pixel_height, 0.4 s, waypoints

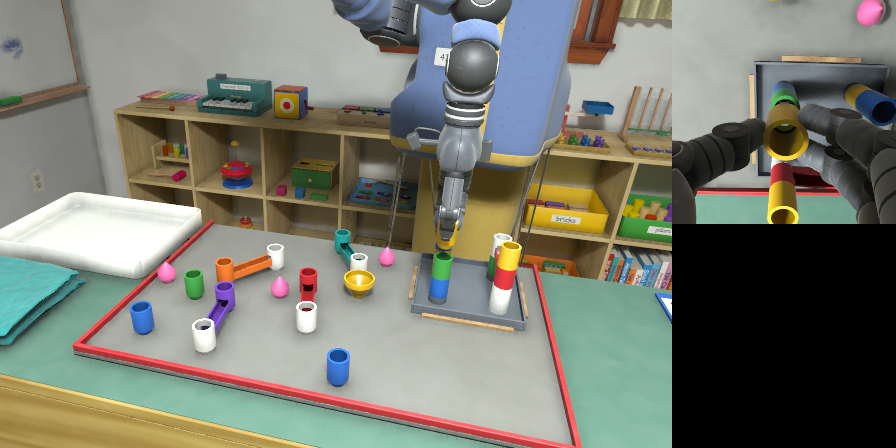R 205 368 755, 0 100 2, 27 -2 96, 22, tips 0 -24 175, 15 20 178, -15 20 178. Base. Camera 548, 1 44 90, 100 -3 0

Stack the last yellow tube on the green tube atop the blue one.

R447226171500500500485t500524490i500482493m500482493 B500500500
